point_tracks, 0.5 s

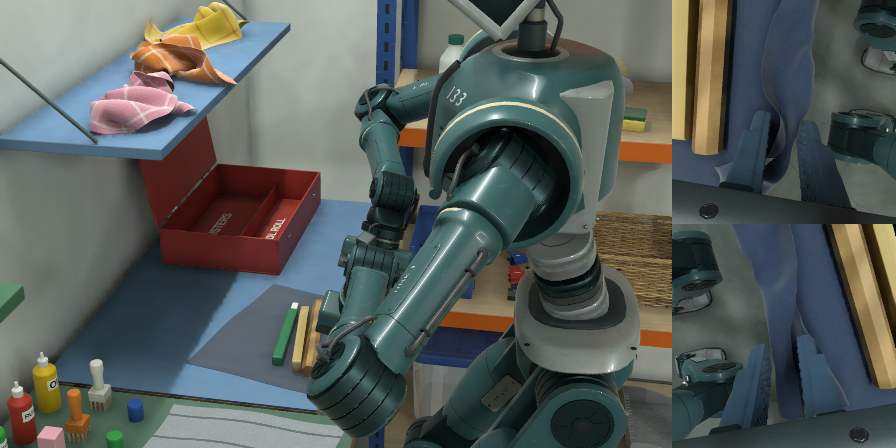R 40 149 1522, -25 96 15, -96 -26 7, 21. L 18 205 1403, -14 69 71, 96 27 -8, 22. Base. Camera 799, 0 -91 -42
0: (378.0, 244.1, 1.505)
1: (371.4, 317.5, 1.521)
2: (347.2, 310.9, 1.524)
10: (359.8, 309.4, 1.318)
11: (360.2, 363.4, 1.402)
12: (333.7, 355.6, 1.405)
base: (0.000, 0.000, 0.000)

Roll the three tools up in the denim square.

0: (386.5, 244.1, 1.502)
1: (387.1, 319.3, 1.518)
2: (351.5, 310.3, 1.522)
10: (369.1, 309.5, 1.316)
11: (376.5, 365.7, 1.397)
12: (338.2, 355.2, 1.402)
